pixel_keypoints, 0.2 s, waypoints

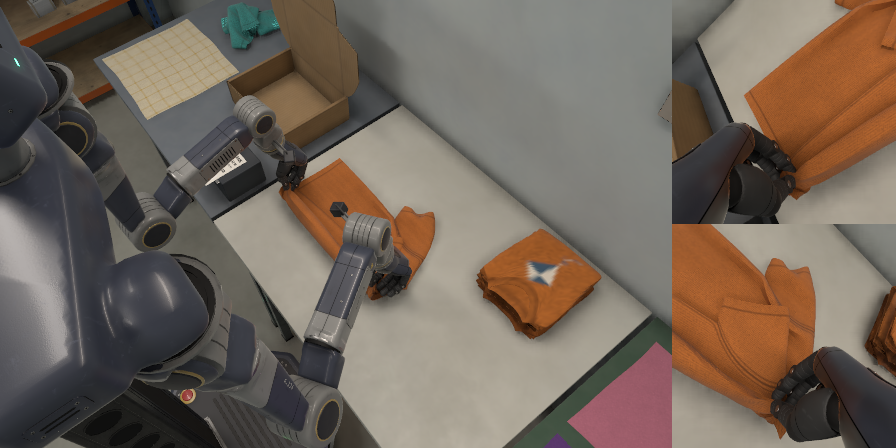R 80 124 1110, -24 71 66, 76 -28 58, 0, tips 19 46 122, 22 59 126, 4 53 124, -12 50 122, -28 51 109. L -120 -91 1269, -24 71 66, -76 28 -58, 0, tips 17 -48 121, 22 -60 126, 4 -53 124, -12 -51 122, -28 -53 109. Base. Camera 1046, -8 -54 -83

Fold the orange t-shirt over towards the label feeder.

R550537506528598504535593504t503536476i497471486m501490495r500499500l500500500 L456390505442451504449449504t505466477i497528487m501509495r500500500l500500500 B500500500
